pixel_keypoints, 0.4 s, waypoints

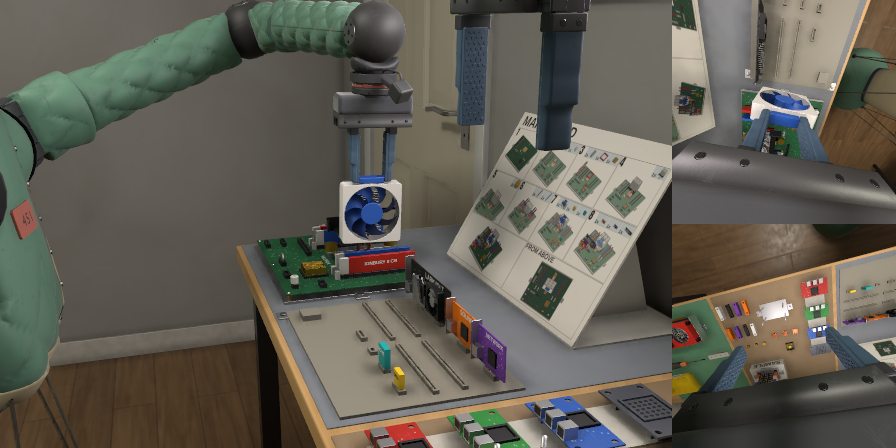R 123 -75 512, 2 96 28, -26 -26 93, 110. L 53 -77 1088, -1 96 29, -98 4 -18, 39. Base. Camera 435, -2 -96 -28

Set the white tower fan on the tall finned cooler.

R678108500 L507303521490417533520421513 B500500500
